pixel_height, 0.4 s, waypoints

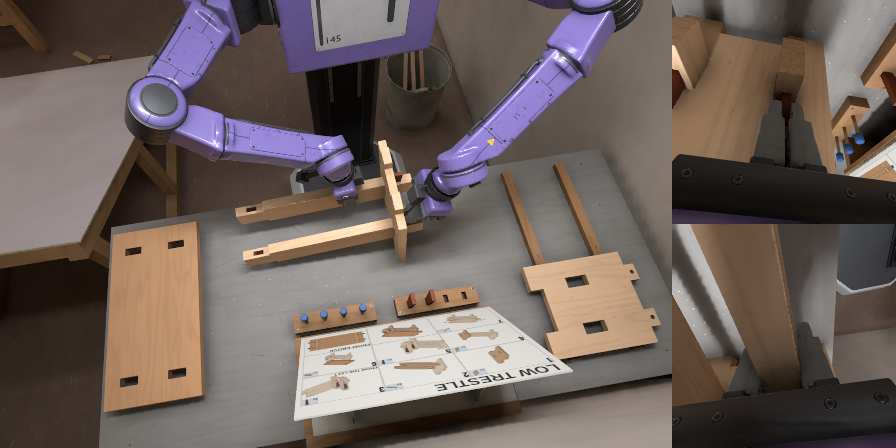R 1 935 468, 19 98 3, -18 0 98, 28. L 133 854 379, -34 94 -5, 15 0 -99, 8. Base. Camera 1031, -4 92 39, 100 4 0

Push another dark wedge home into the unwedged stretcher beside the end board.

R350196098500500500472 L408218155500500499492 B500500500
